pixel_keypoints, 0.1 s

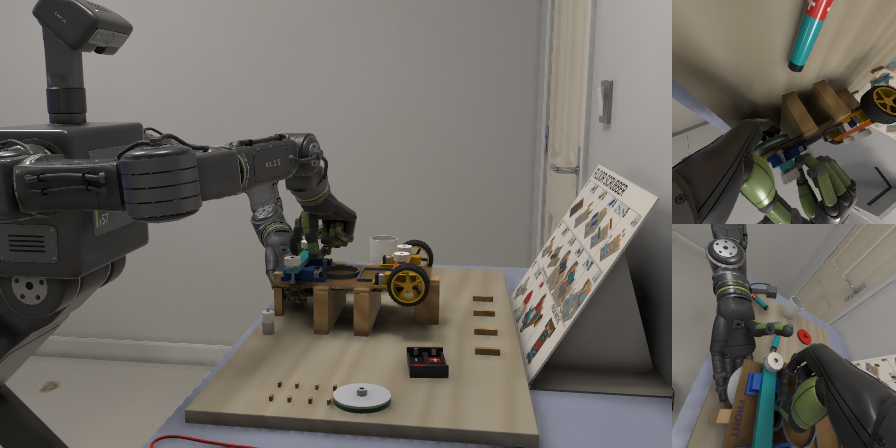R -23 65 1285, 1 98 18, 49 -16 85, 0, tips 18 41 105, 20 50 106, 7 45 63, -10 43 56, -22 42 51. L -49 54 1302, 32 -25 -91, -7 -97 24, 96, tips 15 26 115, 20 -114 119, 4 -113 119, -13 -116 115, -28 -117 92. Base. Camera 1221, -1 -98 -18

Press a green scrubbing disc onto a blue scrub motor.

R484453500481558498489553501t501509496i500492496m500500500r500500500l500500500 L453563501469496501474592501t500500500i501494497m500493498r500496498l500500500 B500500500
